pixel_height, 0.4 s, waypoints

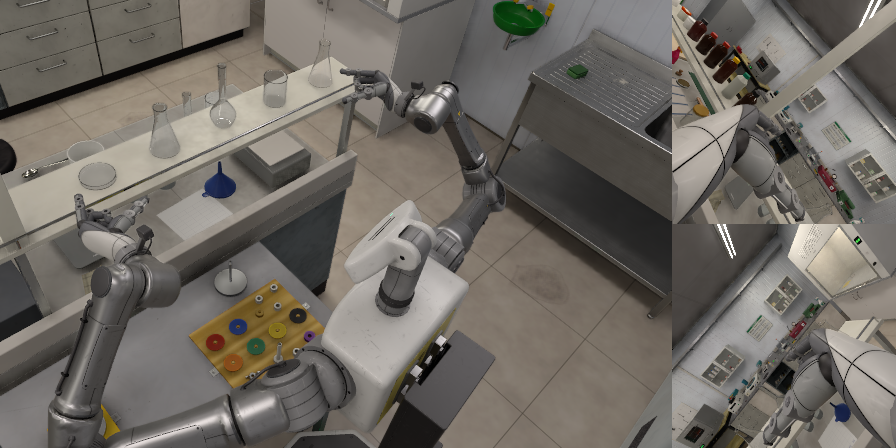R 134 820 1228, -100 9 -4, -4 1 100, 71, tips 9 -10 133, 17 108 136, 6 47 81, -11 43 72. L -334 830 762, -7 7 100, 100 -6 7, 73, tips 9 10 133, 17 -112 134, 7 -47 80, -11 -43 71. Camera 1523, 10 74 67, 99 -13 0

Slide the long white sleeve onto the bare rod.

R327100666455481524500t500500500i500505499m500500500r500500500 L110198693500500500501t500500500i500500500m500500500r500500500
